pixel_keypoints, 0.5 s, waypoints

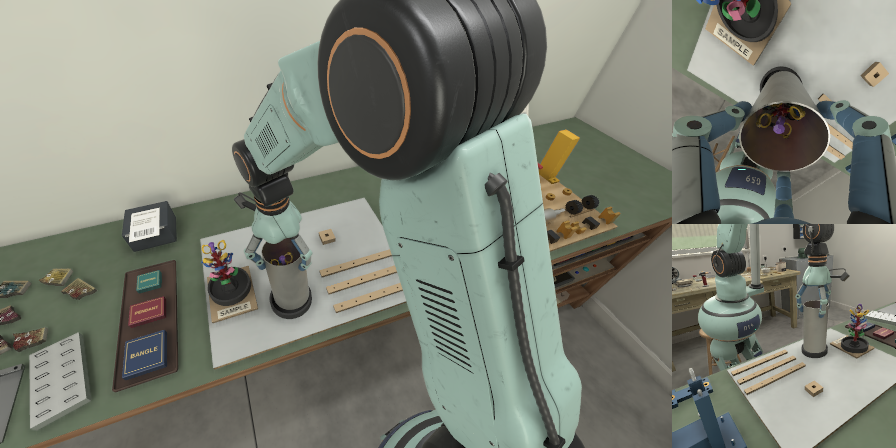R -112 67 685, 1 68 73, 88 -35 32, 80, tips 0 -48 146, 42 24 147, -42 24 147. Base. Camera 736, 0 -68 -73

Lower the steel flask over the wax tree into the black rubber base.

R438488489427557494464535488t500525495i460481485m540484485
